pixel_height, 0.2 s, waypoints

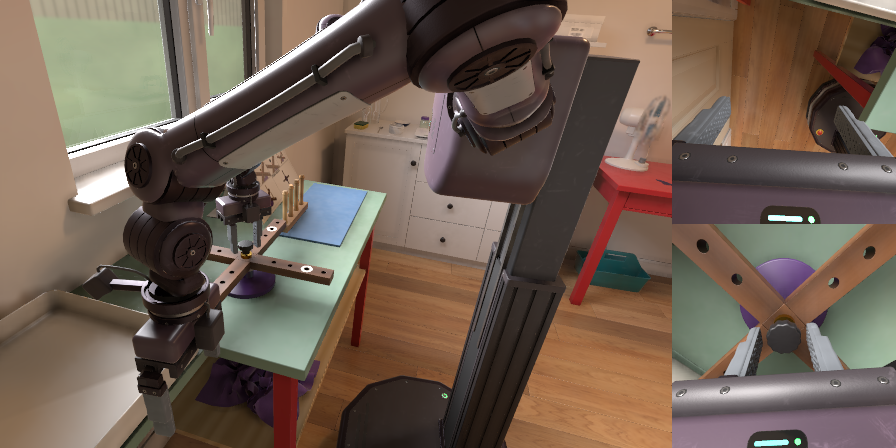R -179 461 781, 0 100 0, 80 0 60, 46. L -157 413 348, 0 100 0, 16 0 99, 110. Base. Camera 568, 3 45 89, 100 -7 0

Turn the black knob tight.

R245243107500500500460 L190381155500500500500
